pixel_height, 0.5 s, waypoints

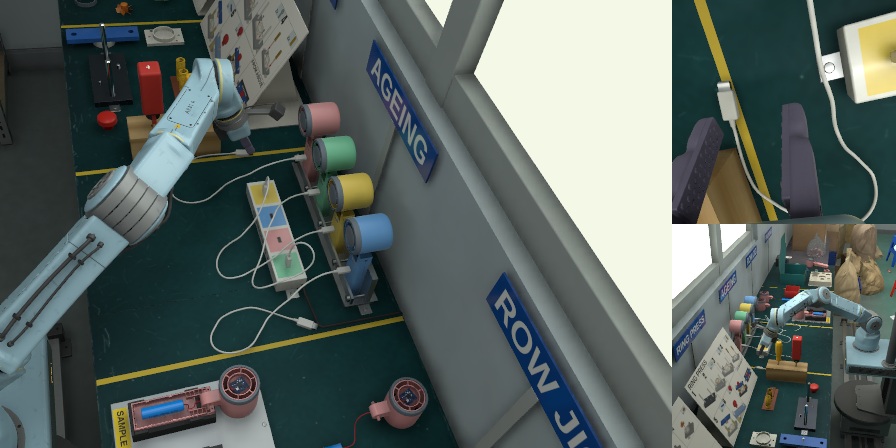R -33 944 958, 39 91 11, 26 1 -97, 41. Base. Camera 1033, 13 77 63, 99 -16 0

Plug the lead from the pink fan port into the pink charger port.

R249140079497500511500
